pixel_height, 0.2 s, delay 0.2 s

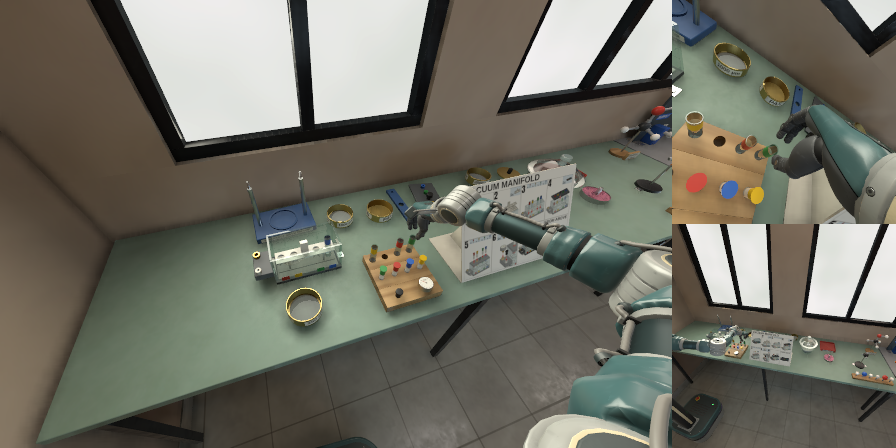R 244 573 522, -1 100 0, -15 0 99, 26, tips 15 26 125, 23 67 126, 6 68 125, -10 41 65, -22 39 59. Base. Head -12 46. Camera 702, 0 72 69, 100 0 0

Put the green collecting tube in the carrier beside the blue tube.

R413235104499499500493t501507499i500496499m500497499r500500500l501501499 B500500500
